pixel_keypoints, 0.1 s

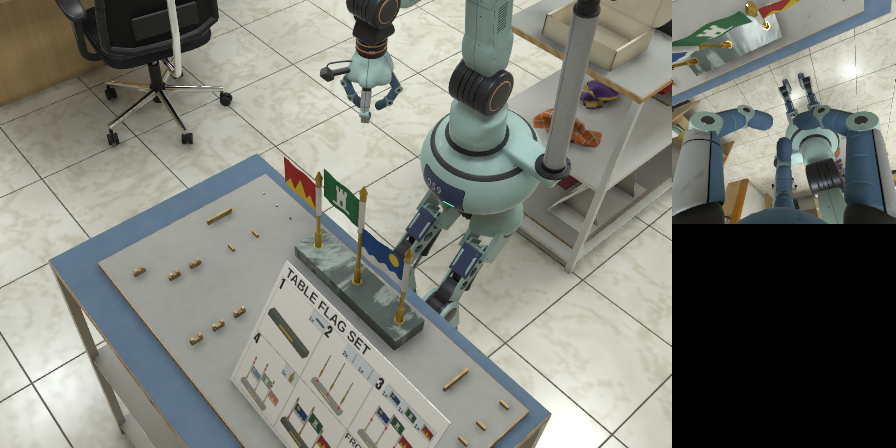R 67 -232 1474, 0 65 76, 19 -74 64, 28, tips 0 -22 132, 19 11 132, -19 11 132. Base. Camera 2137, 2 -68 -73

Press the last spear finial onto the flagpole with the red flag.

done
